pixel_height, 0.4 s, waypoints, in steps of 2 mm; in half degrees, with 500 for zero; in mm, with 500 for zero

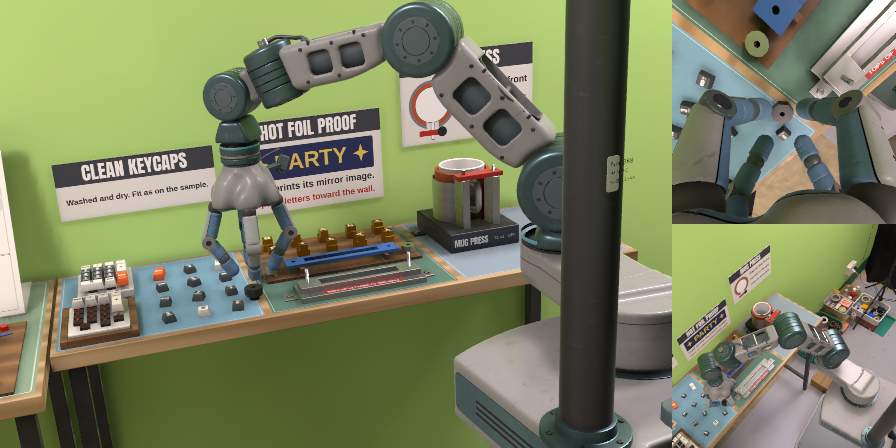R -160 441 1180, 0 100 0, 19 0 -98, 42, tips 0 -31 158, 30 0 158, 0 30 157, -30 0 158. Camera 1351, -2 31 95, 100 7 0

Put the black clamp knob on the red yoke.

R252285436500499500499t500500500i500500500m500500500r500500500
